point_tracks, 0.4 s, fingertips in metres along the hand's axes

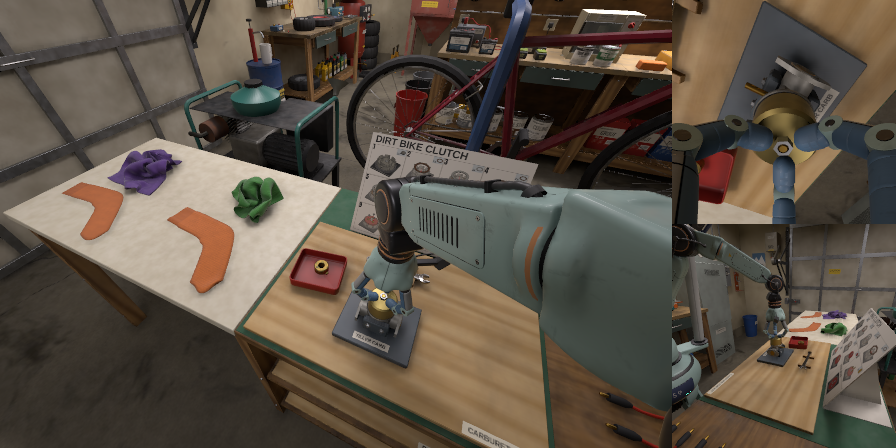R 96 151 555, -1 72 70, -45 62 -64, 20, tips 0 -18 132, 15 9 132, -16 9 133. Base. Camera 615, 0 -73 -69
0: (391.4, 260.6, 0.471)
1: (385.5, 289.6, 0.568)
2: (378.8, 305.2, 0.542)
3 thumb: (0.000, -0.018, 0.132)
4 index: (0.015, 0.009, 0.132)
5 middle: (-0.016, 0.009, 0.133)
base: (0.000, 0.000, 0.000)

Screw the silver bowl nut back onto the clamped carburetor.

0: (391.2, 260.9, 0.472)
1: (384.7, 292.5, 0.564)
2: (379.7, 302.5, 0.547)
3 thumb: (0.000, -0.013, 0.132)
4 index: (0.009, 0.005, 0.132)
5 middle: (-0.009, 0.005, 0.132)
